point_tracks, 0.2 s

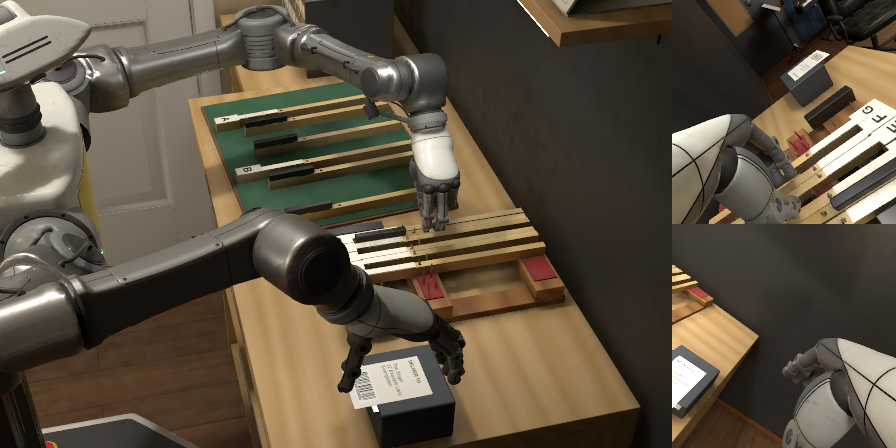R 69 169 1170, 1 78 63, 97 -15 17, 104, tips 9 -10 133, 25 112 135, 7 113 135, -11 113 131. L 154 -10 1674, 3 79 61, -24 -59 77, 18, tips 16 -33 134, 26 -67 135, 7 -68 135, -11 -44 67. Base. Camera 1152, -1 -78 -63
0: (397.8, 292.5, 1.095)
1: (343.0, 377.2, 1.160)
2: (445.0, 358.9, 1.181)
3: (0.009, -0.010, 0.133)
4: (0.025, 0.112, 0.135)
5: (0.007, 0.113, 0.135)
6: (-0.011, 0.113, 0.131)
10: (429.2, 157.2, 1.600)
11: (423.8, 210.1, 1.688)
12: (431.0, 223.5, 1.659)
13: (0.016, -0.033, 0.134)
14: (0.026, -0.067, 0.135)
15: (0.007, -0.068, 0.135)
16: (-0.011, -0.044, 0.067)
base: (0.000, 0.000, 0.000)

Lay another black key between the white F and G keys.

0: (397.8, 292.5, 1.095)
1: (343.1, 377.3, 1.160)
2: (445.1, 359.0, 1.181)
10: (410.1, 142.4, 1.637)
11: (404.1, 194.8, 1.725)
12: (411.5, 207.6, 1.696)
13: (0.015, -0.033, 0.134)
14: (0.025, -0.067, 0.135)
15: (0.007, -0.067, 0.136)
16: (-0.011, -0.044, 0.070)
base: (0.000, 0.000, -0.001)
